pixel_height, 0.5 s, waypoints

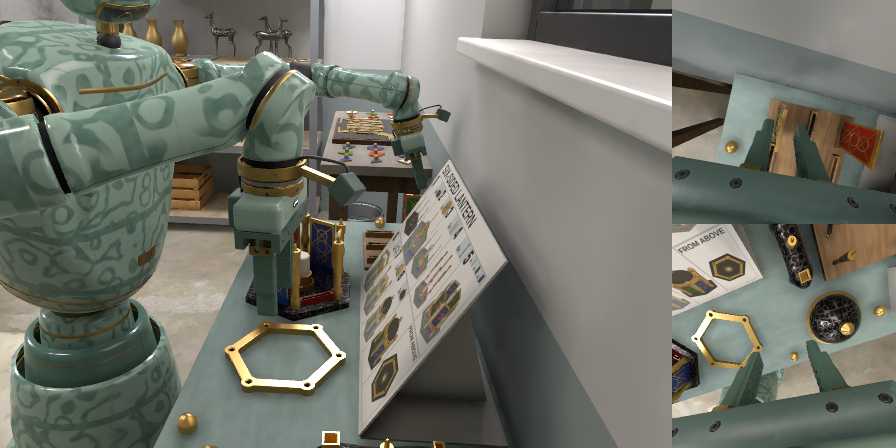R -59 294 516, 1 100 0, -18 0 -98, 52. L 206 364 1159, 30 95 -1, -3 0 -100, 25. Base. Camera 516, 1 38 93, 100 -3 0

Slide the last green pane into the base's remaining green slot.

R275289222 L417202097500500500500 B500500500
